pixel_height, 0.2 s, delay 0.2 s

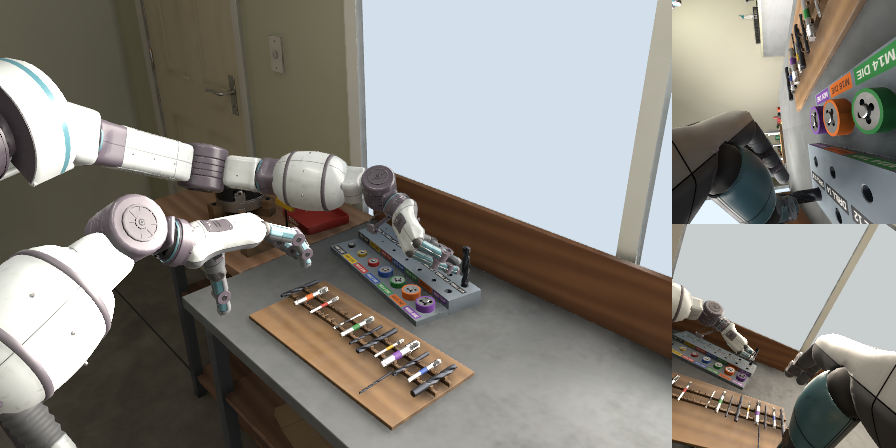R -144 508 857, 27 92 30, 83 -37 42, 119, tips 21 -14 152, 30 130 154, 6 130 154. L 221 698 1208, 83 51 -24, 21 11 97, 7, tips 22 -38 153, 23 -78 155, 9 -53 88. Base. Camera 790, -2 44 90, 100 5 0

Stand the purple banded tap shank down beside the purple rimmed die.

R260277282500500500500t500500500i500500500m500500500 L433264109503489545498t499499500i501501500m499499505 B500500500
